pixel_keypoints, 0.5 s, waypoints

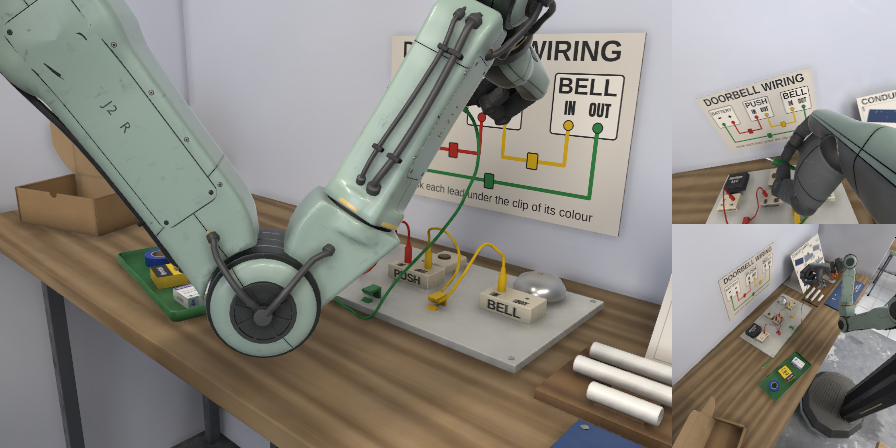R 152 -145 752, -37 42 83, 87 -14 47, 0, tips 23 42 128, 25 67 131, 8 54 75, -14 52 67. Camera 377, 0 -96 -29

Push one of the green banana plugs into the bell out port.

R661289556633426508645422508t501511495i501490495m500499500r500500500
